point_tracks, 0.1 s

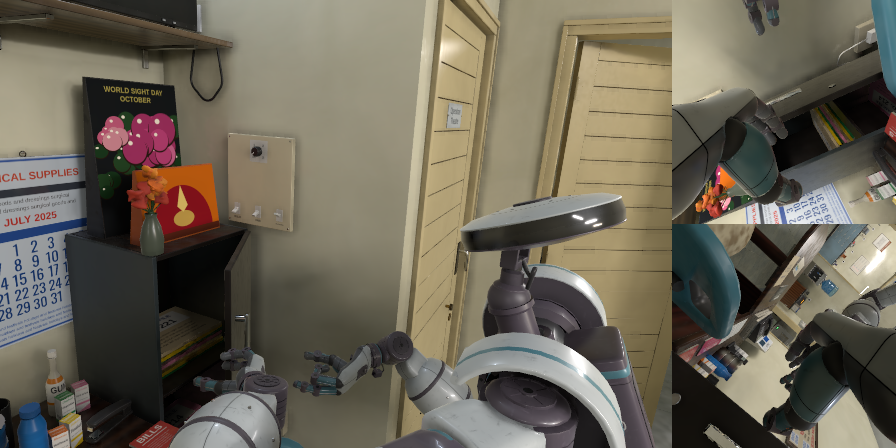R -79 381 1165, -98 -13 13, -18 41 -89, 56, tips 22 6 153, 22 110 155, 8 55 93. L -276 340 1025, -89 5 45, -43 19 -88, 70, tips 21 -13 153, 30 -103 155, 6 -103 154. Camera 1678, 5 -97 -24
0: (350.3, 377.1, 1.149)
1: (308.3, 359.0, 1.199)
2: (301.3, 379.6, 1.130)
3: (0.022, 0.006, 0.153)
4: (0.022, 0.110, 0.155)
5: (0.008, 0.055, 0.093)
10: (257.5, 376.2, 0.972)
11: (201.2, 380.8, 0.986)
12: (227.5, 361.7, 1.065)
13: (0.021, -0.013, 0.153)
14: (0.030, -0.103, 0.155)
15: (0.006, -0.103, 0.154)

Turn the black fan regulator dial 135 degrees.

0: (333.3, 354.8, 1.156)
1: (295.3, 335.1, 1.218)
2: (284.7, 356.1, 1.156)
10: (231.2, 383.7, 0.934)
11: (173.9, 387.3, 0.951)
12: (204.3, 367.4, 1.030)
13: (0.021, -0.012, 0.154)
